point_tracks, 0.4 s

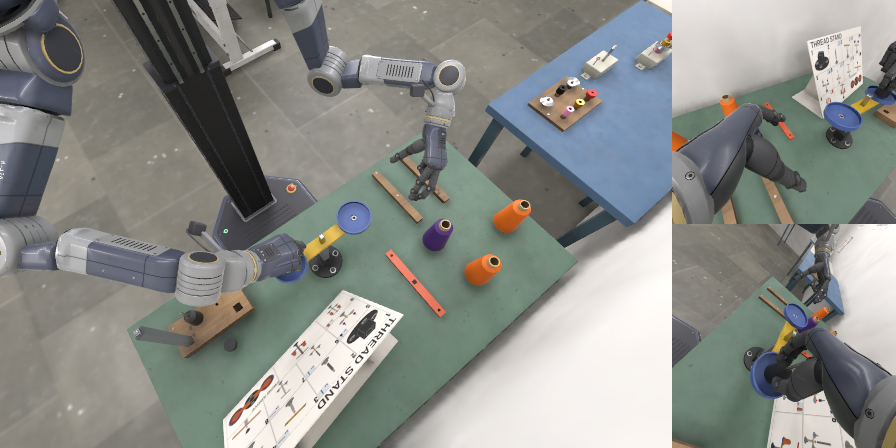R -114 79 724, 7 36 93, 79 -59 17, 24, tips 15 27 124, 24 65 125, 6 67 125, -9 40 60, -21 40 55. L 169 -115 809, -55 53 64, -37 -85 38, 96, tips 15 11 124, 24 -103 125, 6 -104 125, -10 -40 66, -22 -39 60. Base. Camera 900, -1 -40 -92
0: (269.3, 242.4, 0.613)
1: (275.2, 265.0, 0.721)
2: (291.5, 252.8, 0.728)
3: (0.015, 0.027, 0.124)
4: (0.024, 0.065, 0.125)
5: (0.006, 0.067, 0.125)
6: (-0.009, 0.040, 0.060)
7: (-0.021, 0.040, 0.055)
10: (441.0, 142.6, 0.732)
11: (393.4, 158.0, 0.830)
12: (414.9, 195.5, 0.787)
13: (0.015, 0.011, 0.124)
14: (0.024, -0.103, 0.125)
15: (0.006, -0.104, 0.125)
16: (-0.010, -0.040, 0.066)
17: (-0.022, -0.039, 0.060)
base: (0.000, 0.000, 0.000)

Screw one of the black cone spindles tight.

0: (269.0, 241.9, 0.613)
1: (276.7, 258.1, 0.727)
2: (289.5, 258.5, 0.724)
3: (0.016, 0.042, 0.120)
4: (0.023, 0.059, 0.124)
5: (0.006, 0.059, 0.122)
6: (-0.010, 0.041, 0.057)
7: (-0.021, 0.041, 0.052)
10: (440.5, 142.3, 0.731)
11: (393.0, 157.8, 0.830)
12: (414.5, 195.2, 0.786)
13: (0.015, 0.010, 0.124)
14: (0.024, -0.105, 0.125)
15: (0.006, -0.105, 0.125)
17: (-0.021, -0.039, 0.060)
